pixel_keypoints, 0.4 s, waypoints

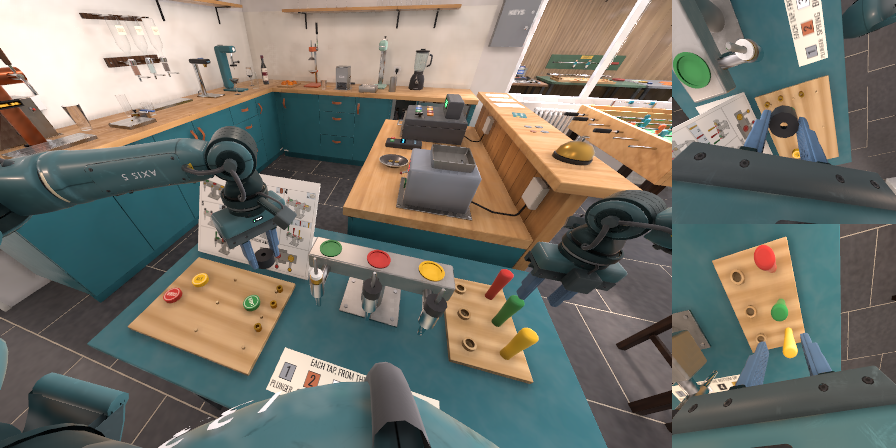R 413 146 455, 0 77 64, 96 19 -22, 46. L -143 63 445, 0 77 64, -73 43 -52, 36. Base. Head 11 40. Camera 591, 0 -77 -64

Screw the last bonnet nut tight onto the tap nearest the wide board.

R742546501 L471448434474536461478524430 B500500500
